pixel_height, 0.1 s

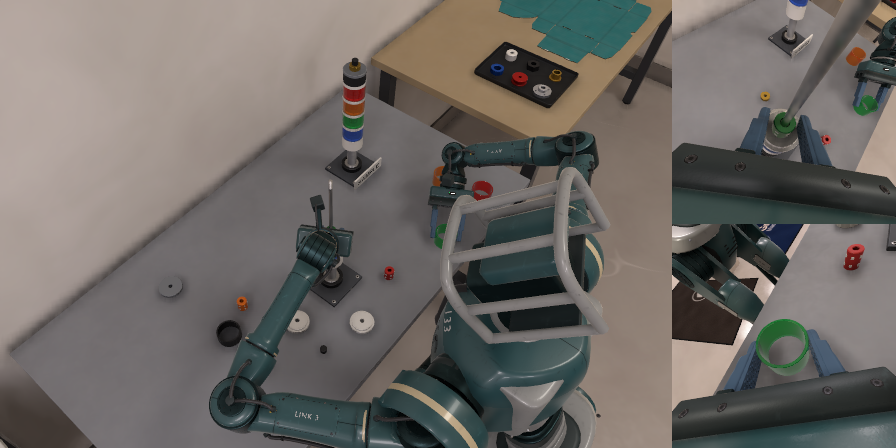R 285 1215 901, -14 58 -81, -99 0 17, 56. L -10 1038 779, 12 67 74, 99 0 -17, 35. Base. Camera 1239, 0 79 61, 100 0 0

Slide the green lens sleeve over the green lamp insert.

R445233031500500500494 L329233200 B500500500
